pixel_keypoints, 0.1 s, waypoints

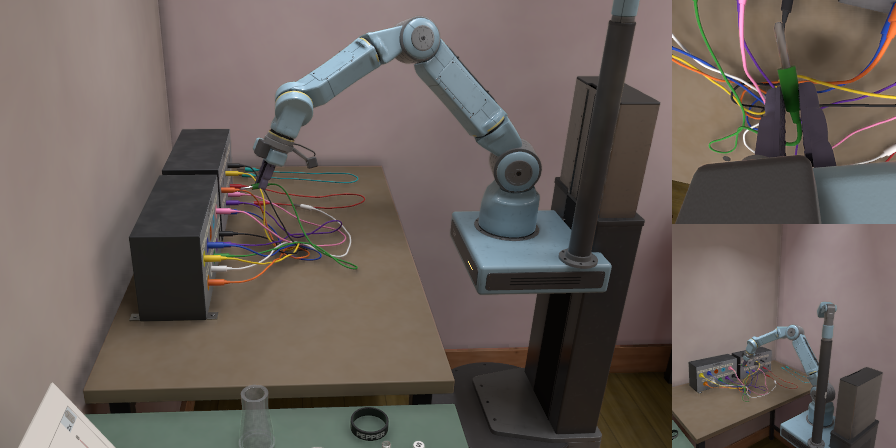R -169 -94 1553, -39 90 21, -45 -39 81, 11. Base. Camera 748, 1 -90 -43

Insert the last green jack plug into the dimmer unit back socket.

R440353538422422547421417542 B500500500
